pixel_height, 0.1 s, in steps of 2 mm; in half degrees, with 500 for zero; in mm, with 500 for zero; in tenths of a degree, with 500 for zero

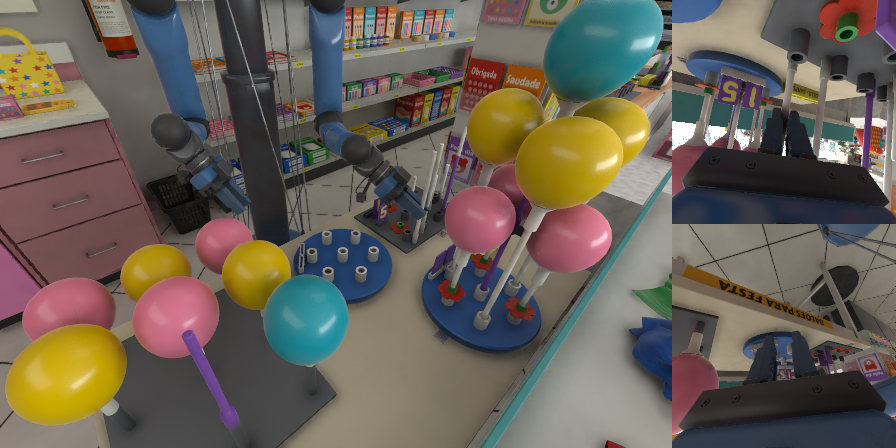R -234 439 635, 57 82 -8, 14 0 99, 24. L 218 443 621, 74 55 -40, 48 0 88, 12. Base. Camera 1314, 1 62 79, 100 -1 0

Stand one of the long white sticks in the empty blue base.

R240204437 L420210436500500500488 B500500500
